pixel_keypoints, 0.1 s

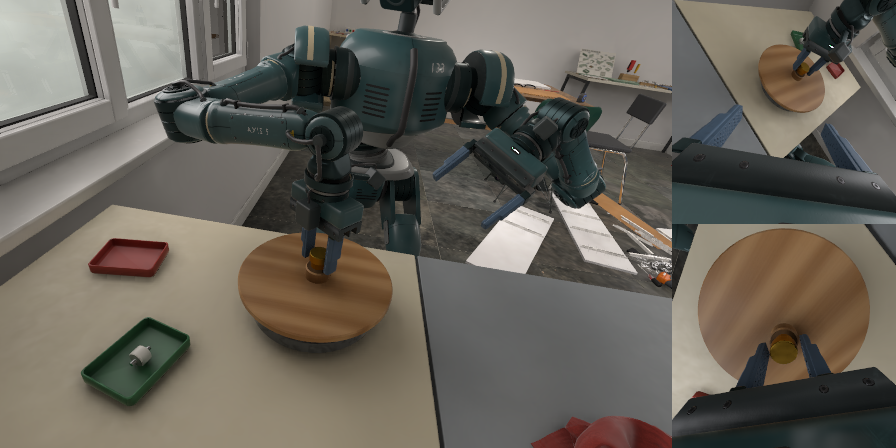R -28 55 571, -12 83 54, 69 46 -56, 44. L 218 -47 598, -79 62 4, -54 -72 44, 110. Base. Camera 460, 12 -84 -54

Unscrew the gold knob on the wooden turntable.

R490452500478531512487567487 B500500500
